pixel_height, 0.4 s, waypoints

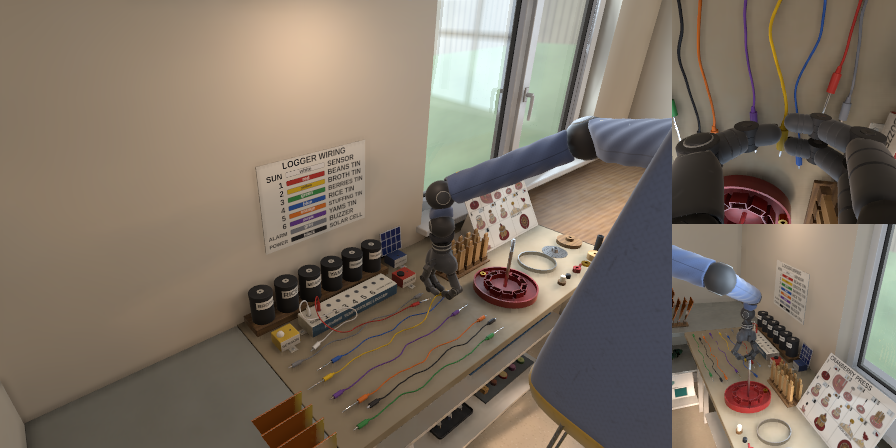R 331 874 1153, 8 100 0, -62 5 79, 3, tips 0 -15 159, 15 10 159, -15 11 161. Base. Camera 937, -1 46 89, 100 3 0

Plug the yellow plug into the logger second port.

R421286107515521535497t500512493i500492496m500488494 B500500500
